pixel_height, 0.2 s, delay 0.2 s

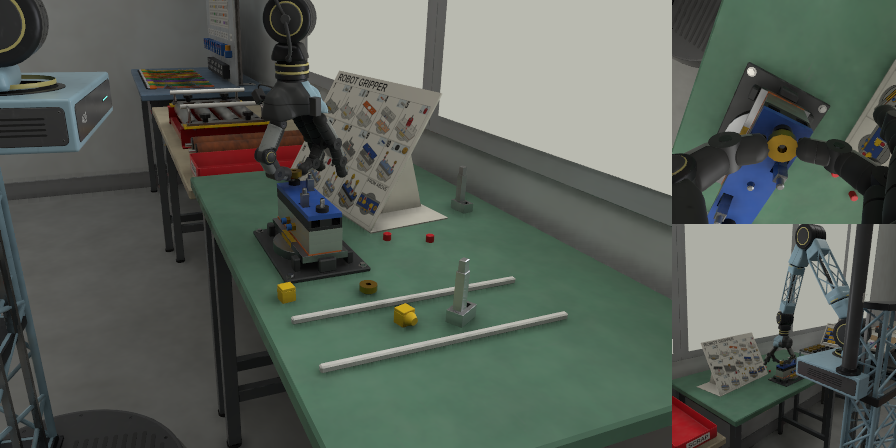R -73 300 1017, 1 100 2, 69 -2 72, 23, tips 0 -25 158, 30 94 176, 0 20 159, -30 95 177. Base. Camera 423, 0 36 93, 100 -1 0

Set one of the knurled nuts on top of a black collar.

R294174123500501500506t500497500i500500500m500504500r500500500 B500500500
